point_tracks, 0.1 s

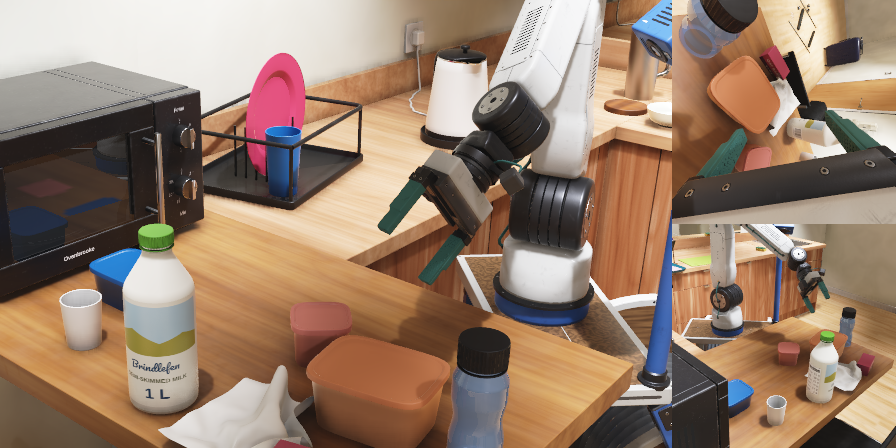R 95 33 1254, -62 76 -20, -48 -57 -67, 109. Camera 732, 2 -92 -38
0: (464.1, 178.3, 1.278)
1: (430.0, 275.6, 1.297)
2: (386.4, 220.2, 1.210)

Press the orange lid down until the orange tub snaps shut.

0: (465.8, 175.0, 1.280)
1: (431.8, 272.3, 1.299)
2: (388.1, 216.5, 1.212)
